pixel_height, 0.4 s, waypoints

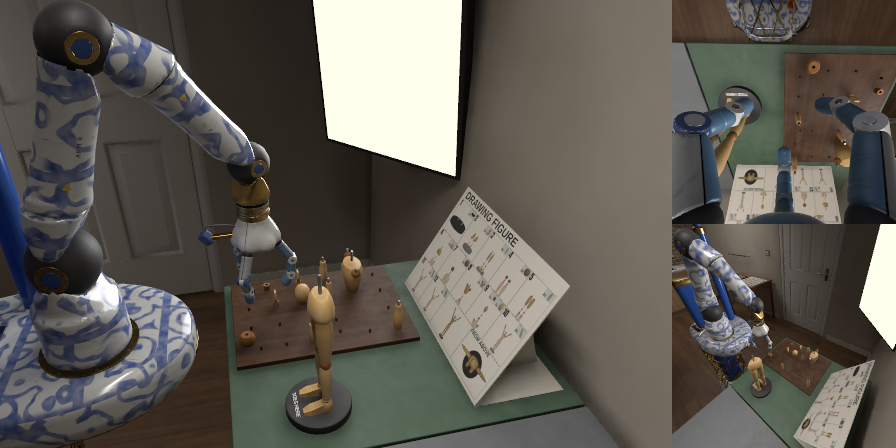R -159 610 855, 0 100 -1, 29 1 96, 79, tips 0 -47 146, 41 24 146, -42 24 146. Base. Camera 828, -1 49 87, 100 2 0

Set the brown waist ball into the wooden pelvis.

R244318085501501500501t500500500i500501500m500500500 B500500500
